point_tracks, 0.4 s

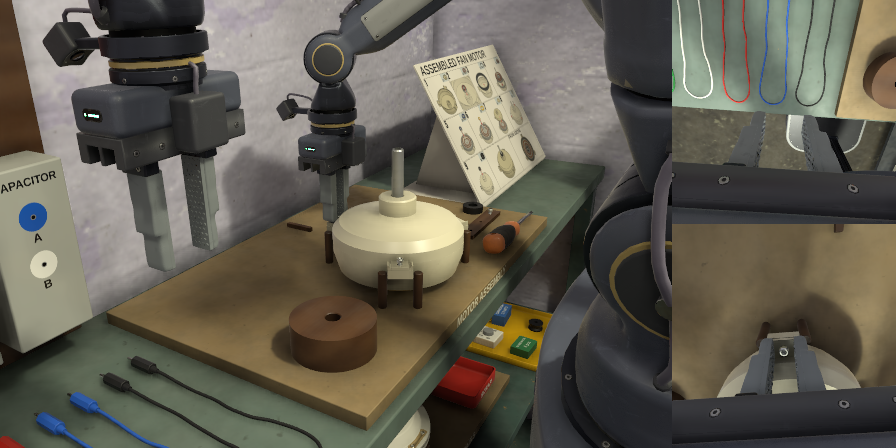R -1 -21 903, 3 93 36, 55 -31 77, 18. L -116 14 454, 4 93 37, 56 -32 77, 34. Base. Camera 405, -3 -93 -37
0: (331.9, 130.3, 0.860)
1: (327.1, 213.1, 0.889)
2: (341.1, 205.6, 0.918)
10: (159.2, 79.6, 0.410)
11: (207.3, 229.6, 0.475)
12: (153.8, 254.2, 0.434)
base: (0.000, 0.000, 0.000)

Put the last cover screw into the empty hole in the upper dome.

0: (349.9, 108.9, 0.874)
1: (344.2, 191.5, 0.901)
2: (357.4, 183.9, 0.934)
10: (223.2, 53.5, 0.438)
11: (278.3, 183.3, 0.519)
12: (223.7, 219.4, 0.470)
